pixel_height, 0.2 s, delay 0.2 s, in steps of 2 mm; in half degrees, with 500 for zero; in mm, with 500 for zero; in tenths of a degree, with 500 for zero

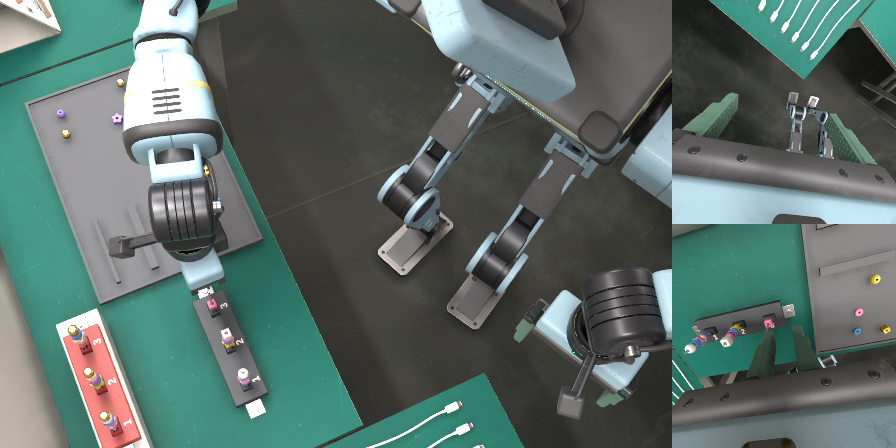R -140 1187 428, 0 100 -1, -42 0 91, 23. L 315 1044 267, 0 100 0, -77 0 64, 110. Base. Camera 2099, 4 92 39, 100 -4 0

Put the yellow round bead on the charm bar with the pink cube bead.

R167226441500500500500 L563363528500500500500 B500500500
